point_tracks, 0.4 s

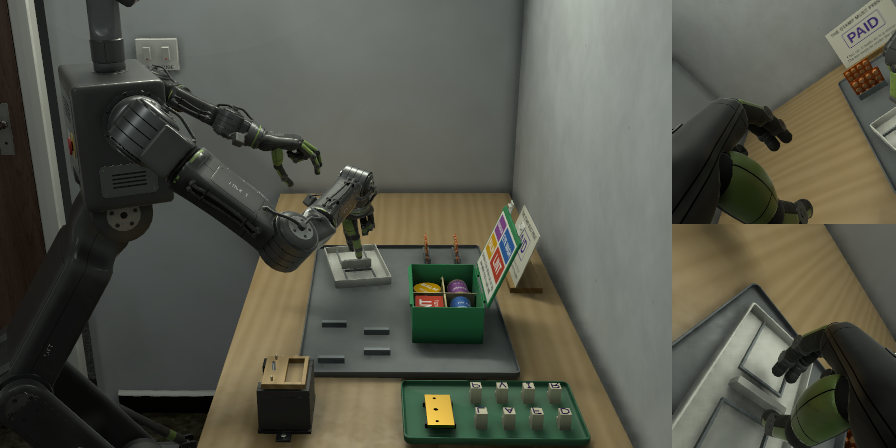R 48 58 1886, 18 91 37, -14 -35 93, 34, tips 15 23 124, 24 71 125, 7 72 125, -10 40 66, -21 39 59. L -82 -121 2022, 43 84 34, -90 43 11, 58, tips 15 -10 124, 24 -83 125, 6 -83 125, -10 -40 66, -21 -39 60. Base. Camera 778, -2 -93 -35
0: (346.6, 200.2, 1.842)
1: (357.6, 252.4, 1.861)
2: (353.9, 243.7, 1.911)
3: (0.015, 0.023, 0.124)
4: (0.024, 0.071, 0.125)
5: (0.007, 0.072, 0.125)
6: (-0.010, 0.040, 0.066)
7: (-0.021, 0.039, 0.059)
10: (279.8, 132.0, 1.982)
11: (287.8, 181.0, 2.026)
12: (316.1, 167.4, 2.018)
13: (0.015, -0.010, 0.124)
14: (0.024, -0.083, 0.125)
15: (0.006, -0.083, 0.125)
16: (-0.010, -0.040, 0.066)
17: (-0.021, -0.039, 0.060)
base: (0.000, 0.000, 0.000)

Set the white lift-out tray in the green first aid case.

0: (346.8, 202.8, 1.845)
1: (357.5, 253.9, 1.870)
2: (354.6, 247.1, 1.909)
3: (0.015, 0.030, 0.124)
4: (0.024, 0.063, 0.126)
5: (0.007, 0.064, 0.125)
6: (-0.011, 0.040, 0.066)
7: (-0.021, 0.039, 0.060)
14: (0.024, -0.084, 0.125)
15: (0.006, -0.084, 0.125)
17: (-0.021, -0.039, 0.059)
